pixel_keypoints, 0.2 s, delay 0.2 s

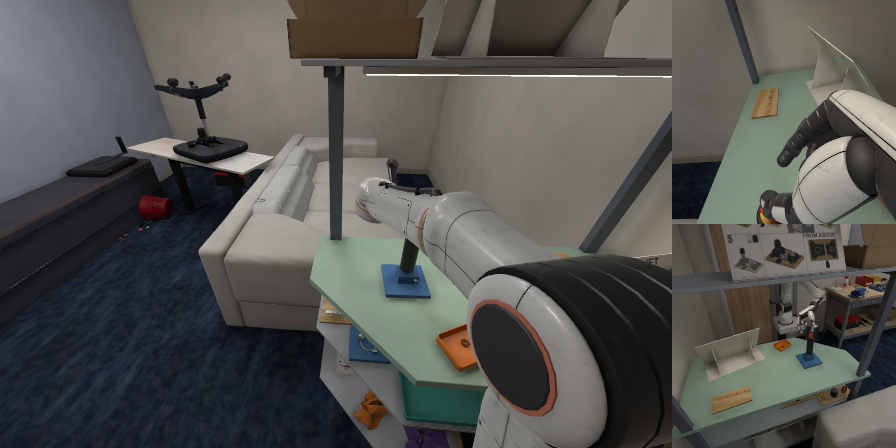R 271 6 766, 20 22 96, 95 18 -24, 19, tips 24 38 177, 23 95 178, 8 62 105, -14 57 94, -30 56 85. Base. Camera 692, 0 -83 -56

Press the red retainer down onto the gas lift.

R594494512580505511597509508t495500500i500500500m500500500r500500500l500500500 B500500500
